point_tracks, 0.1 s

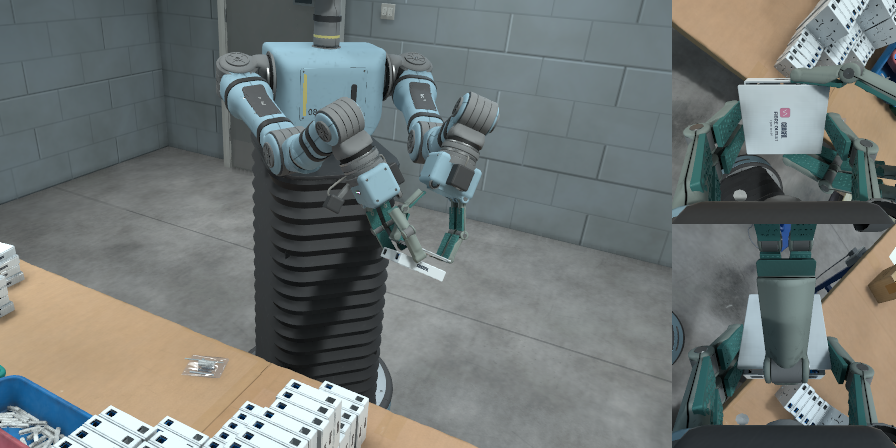R 114 40 924, 47 86 22, 28 10 -96, 78. L 141 32 930, -39 92 -4, -88 -38 -29, 83. Camera 699, 4 -90 -43
0: (371.2, 183.4, 0.897)
1: (393.4, 243.6, 0.971)
2: (417.2, 251.9, 0.877)
10: (448.9, 175.2, 0.934)
11: (394.5, 230.5, 0.914)
12: (446.5, 253.8, 0.945)

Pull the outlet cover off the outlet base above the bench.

0: (370.8, 186.3, 0.897)
1: (393.1, 246.8, 0.968)
2: (415.7, 254.9, 0.879)
10: (451.1, 170.4, 0.934)
11: (398.8, 226.4, 0.916)
12: (446.3, 248.0, 0.944)
